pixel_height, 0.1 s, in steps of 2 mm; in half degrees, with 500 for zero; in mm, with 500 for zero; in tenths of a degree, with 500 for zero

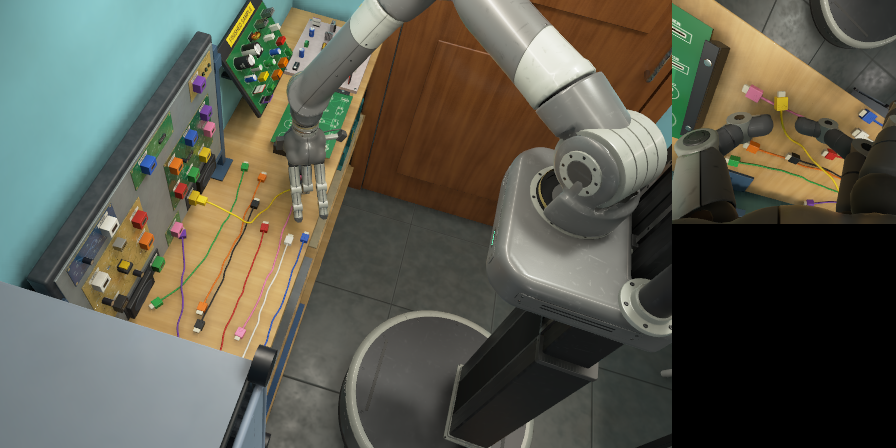R 38 1094 867, 1 100 -4, 22 -4 -97, 25, tips 0 -25 158, 30 124 157, 0 23 160, -30 125 157. Base. Camera 1946, 10 83 56, 99 -11 0

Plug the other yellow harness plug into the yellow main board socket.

R300180422500499500501t500501500i500500500m500501500r500499500
